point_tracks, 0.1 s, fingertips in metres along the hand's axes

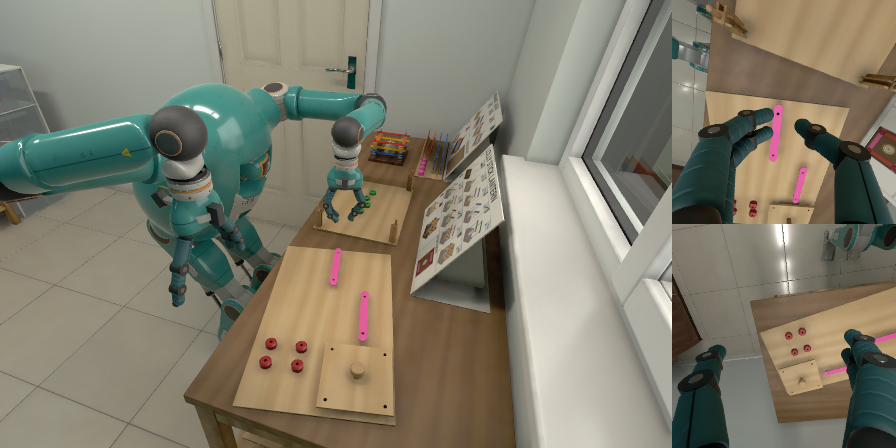R -214 73 613, -3 82 57, 38 -52 77, 126, tips 0 -75 146, 12 74 147, -12 74 147. L 20 -23 984, -3 82 57, 100 4 -1, 23, tips 0 20 145, 12 -19 146, -12 -19 147. Base. Camera 666, 3 -82 -57
0: (194.6, 206.0, 0.545)
1: (177.6, 295.2, 0.557)
2: (233.9, 242.0, 0.669)
3 thumb: (0.000, -0.075, 0.146)
4 index: (0.012, 0.074, 0.147)
5 middle: (-0.012, 0.074, 0.147)
10: (344.1, 174.8, 0.915)
11: (350.2, 214.7, 0.983)
12: (334.5, 214.1, 0.984)
13 thumb: (0.000, 0.020, 0.145)
14 index: (0.012, -0.019, 0.146)
15 middle: (-0.012, -0.019, 0.147)
base: (0.000, 0.000, 0.000)

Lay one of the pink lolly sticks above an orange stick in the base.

0: (194.8, 205.9, 0.545)
1: (177.9, 295.1, 0.558)
2: (234.1, 241.9, 0.670)
10: (340.5, 194.6, 0.916)
11: (347.0, 233.5, 0.983)
12: (331.2, 232.4, 0.986)
13 thumb: (0.000, 0.021, 0.145)
14 index: (0.012, -0.019, 0.147)
